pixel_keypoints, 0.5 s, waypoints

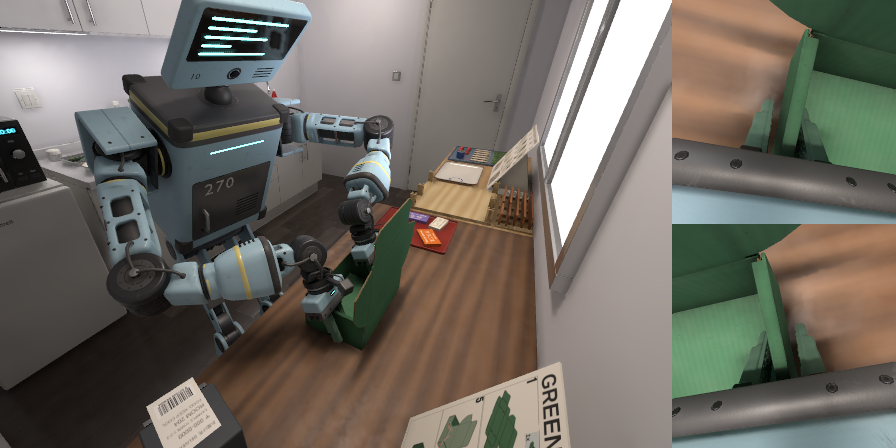R 11 250 700, 35 90 25, -50 41 -77, 26. L 127 153 874, 36 89 28, -51 44 -74, 24. Base. Camera 586, 0 -87 -49

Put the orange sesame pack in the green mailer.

R486563457509624462499643460 L533494465540559469547544477 B500500500
